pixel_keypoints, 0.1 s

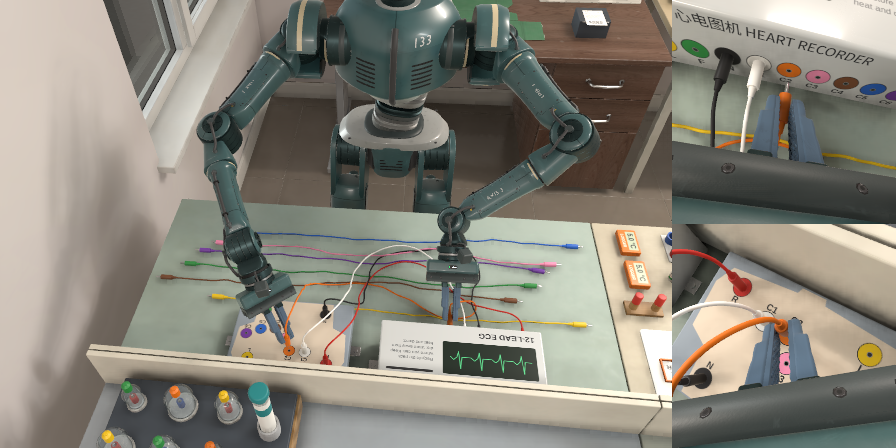R -108 232 1221, 38 90 20, -83 43 -35, 10. L 252 201 1291, -5 100 -4, -99 -4 12, 10. Base. Camera 1145, -4 -67 -74

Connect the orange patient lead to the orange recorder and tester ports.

R425589502452660500444668503 L614554499607634498617636499 B500500500
